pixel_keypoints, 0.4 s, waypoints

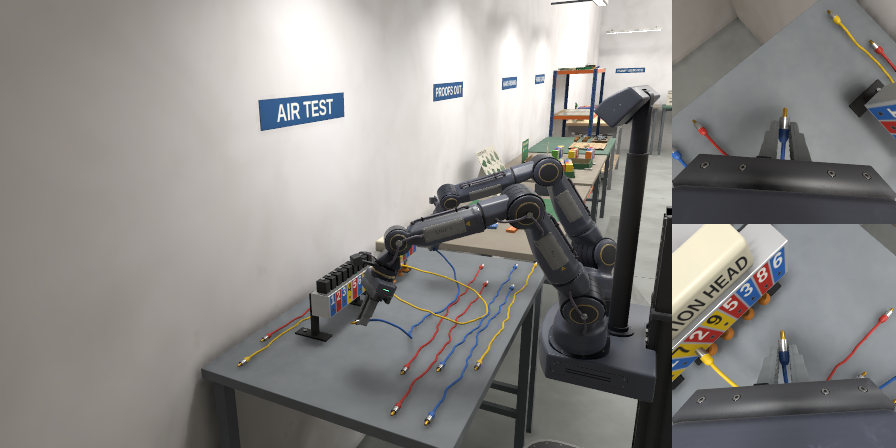R 349 81 1859, -10 77 63, 94 -13 31, 13. L 70 244 1335, -38 91 16, -23 -26 94, 13. Base. Camera 746, -4 -96 -27

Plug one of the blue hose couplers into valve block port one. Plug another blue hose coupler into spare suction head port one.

R590501466577544460580541462 L537563542520615554519619564 B500500500
